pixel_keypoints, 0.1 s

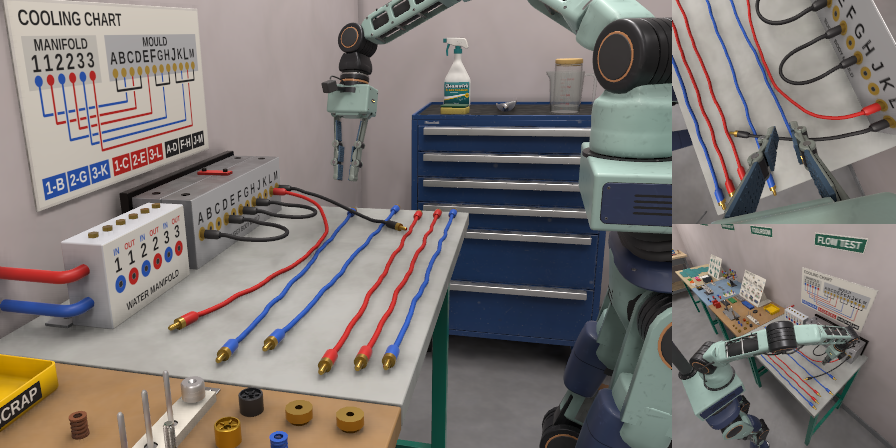R 22 -115 1412, -9 100 1, -91 -9 41, 23. Base. Camera 398, -3 -96 -28

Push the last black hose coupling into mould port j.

R520337490529421492509421486 B500500500
